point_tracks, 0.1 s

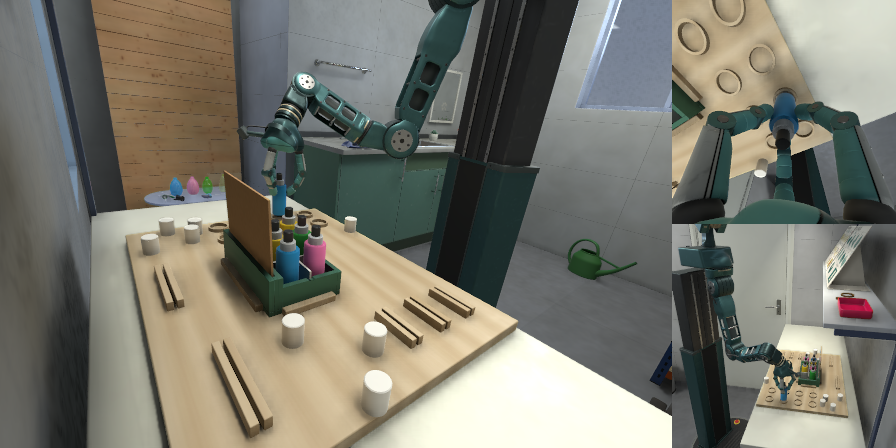R -139 -88 761, -13 94 31, 41 -24 88, 30, tips 0 -23 153, 20 12 152, -20 12 153. Base. Camera 1158, 8 -93 -35
0: (282.2, 136.6, 0.723)
1: (272.3, 188.5, 0.739)
2: (284.0, 185.7, 0.783)
3: (0.000, -0.023, 0.153)
4: (0.020, 0.012, 0.152)
5: (-0.020, 0.012, 0.153)
base: (0.000, 0.000, 0.000)

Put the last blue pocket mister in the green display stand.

0: (282.0, 126.1, 0.694)
1: (274.0, 179.9, 0.718)
2: (281.9, 178.3, 0.746)
3: (0.000, -0.001, 0.142)
4: (-0.006, -0.003, 0.136)
5: (0.007, -0.004, 0.136)
